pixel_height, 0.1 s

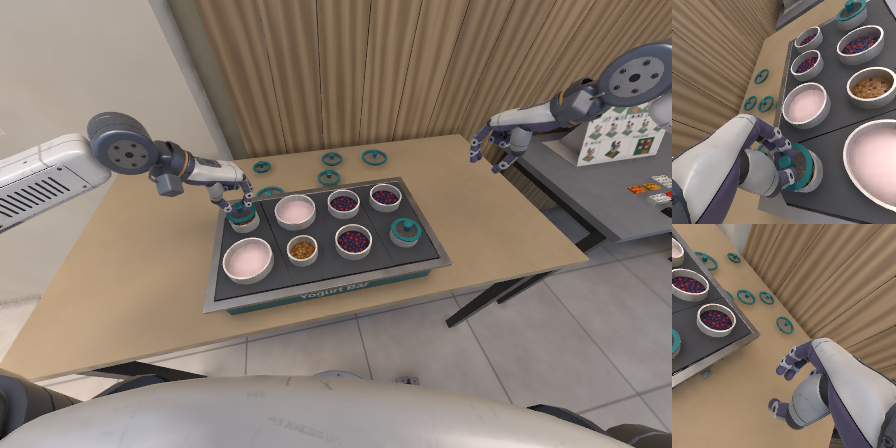R 332 299 414, -1 100 0, -52 -1 85, 33, tips 15 23 124, 23 71 125, 6 71 125, -10 40 66, -21 39 59. L -225 379 355, 0 100 -1, -74 -1 -67, 10, tips 15 -34 124, 24 -58 125, 6 -59 125, -10 -43 56, -22 -42 51. Base. Camera 535, 0 78 62, 100 0 0

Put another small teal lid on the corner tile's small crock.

R486161237t500500500i500500500m500500500l500500500 L239209146500500500490t501490497i499505498m500505498r500500500l501501501 B500500500
